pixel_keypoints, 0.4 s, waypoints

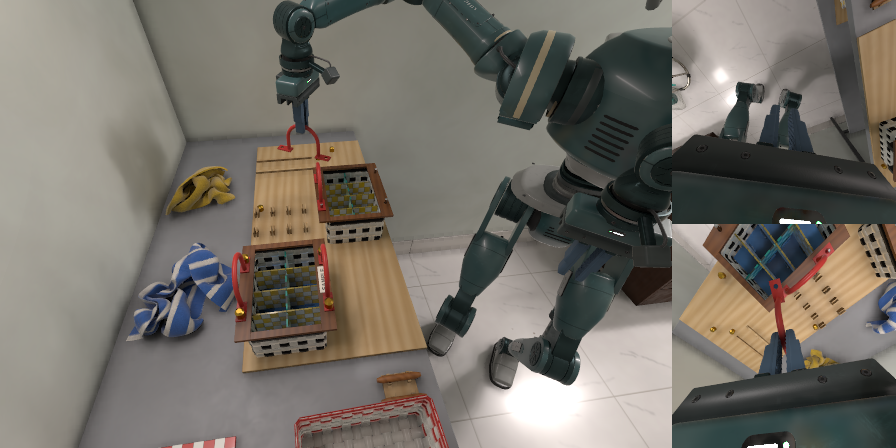R -79 -228 742, 0 69 72, -37 67 -64, 8. L 374 71 504, 0 70 72, -86 -37 36, 14. Base. Camera 614, 0 -70 -72

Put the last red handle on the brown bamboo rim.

R498272459502352459495357471 B500500500
